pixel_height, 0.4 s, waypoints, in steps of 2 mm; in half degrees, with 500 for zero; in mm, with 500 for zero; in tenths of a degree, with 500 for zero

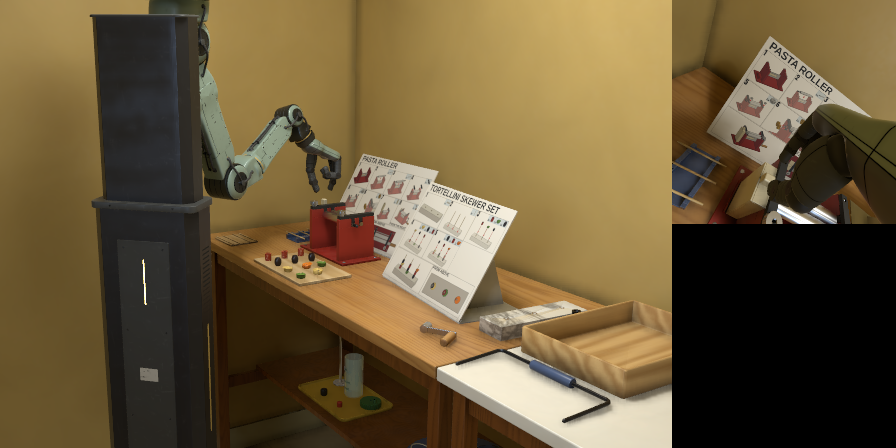R -37 484 2574, 2 100 2, 88 -3 48, 16, tips 19 32 148, 20 81 150, 8 52 90, -13 49 80. Base. Camera 1523, 0 23 97, 100 -1 0

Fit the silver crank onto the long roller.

R323184522500500500504t500494502i500508502m499501506r500500500 B500500500
